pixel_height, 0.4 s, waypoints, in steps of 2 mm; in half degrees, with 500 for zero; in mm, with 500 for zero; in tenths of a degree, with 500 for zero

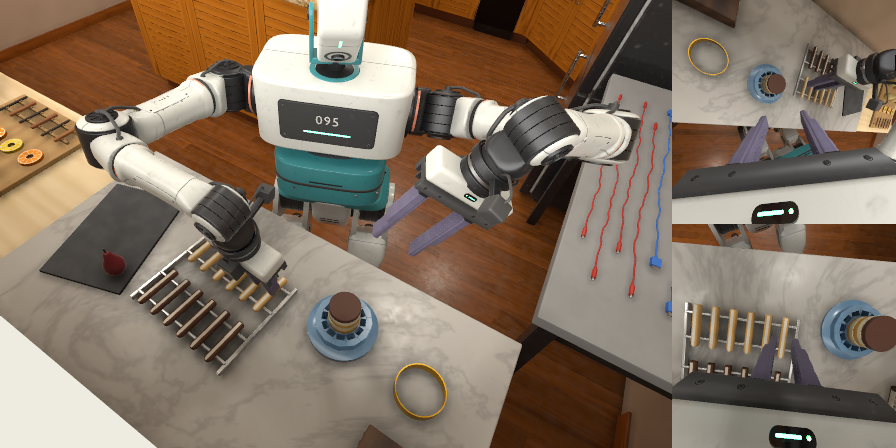R -103 664 391, 12 98 17, 81 0 -59, 27. L 122 495 380, -47 88 7, -87 -47 14, 60. Base. Camera 1618, 4 77 63, 100 -5 0

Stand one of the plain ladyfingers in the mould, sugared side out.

R266285470500500500499 L395236563500500500457 B500500500
